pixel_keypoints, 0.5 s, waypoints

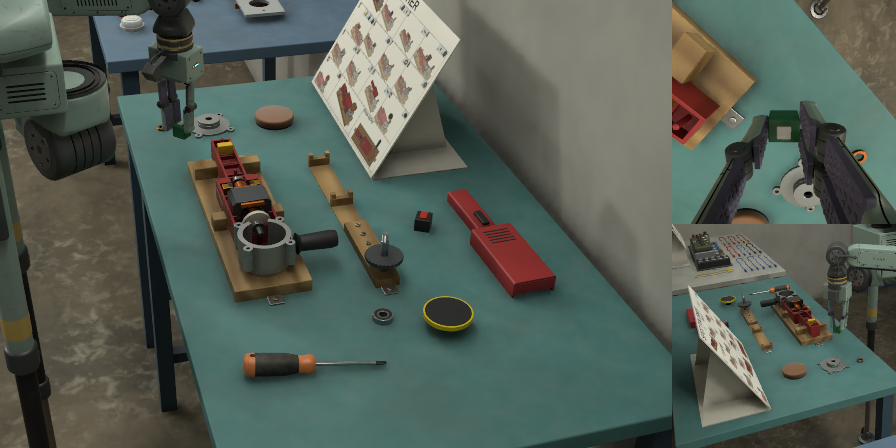R -287 -191 1888, -3 83 56, -87 -29 39, 26. Base. Camera 974, 3 -83 -55

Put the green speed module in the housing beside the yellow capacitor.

R380249450393342458372343445
